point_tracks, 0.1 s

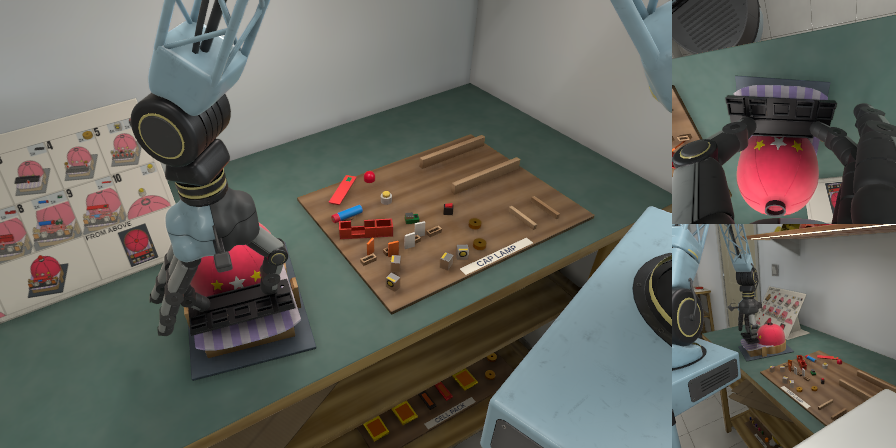R -147 96 754, 8 77 64, -96 23 -16, 74, tips 0 -50 176, 30 99 175, 0 47 177, -30 108 170. Camera 656, -6 -76 -64
0: (213.7, 226.1, 0.678)
1: (264.5, 281.7, 0.762)
2: (200.0, 298.2, 0.747)
3: (0.000, -0.050, 0.176)
4: (0.030, 0.099, 0.175)
5: (0.000, 0.047, 0.177)
6: (-0.030, 0.108, 0.170)

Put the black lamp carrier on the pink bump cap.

0: (215.0, 228.1, 0.682)
1: (260.6, 284.5, 0.764)
2: (206.6, 298.6, 0.751)
3: (0.000, -0.032, 0.173)
5: (0.000, 0.020, 0.170)
